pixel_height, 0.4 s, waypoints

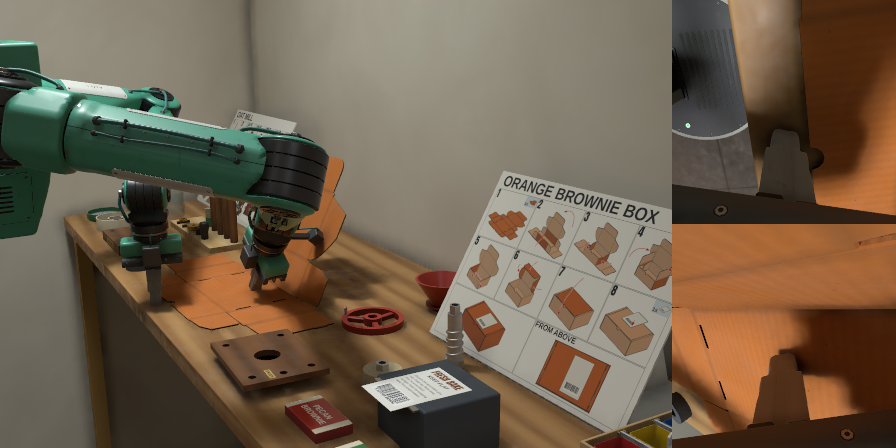R -173 505 1529, -29 81 52, 40 59 -70, 0. L -359 509 1467, 0 100 0, 98 0 22, 0. Base. Camera 521, -1 24 97, 100 3 0

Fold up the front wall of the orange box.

R255288005498500500500 L163295015500500499501 B500500500
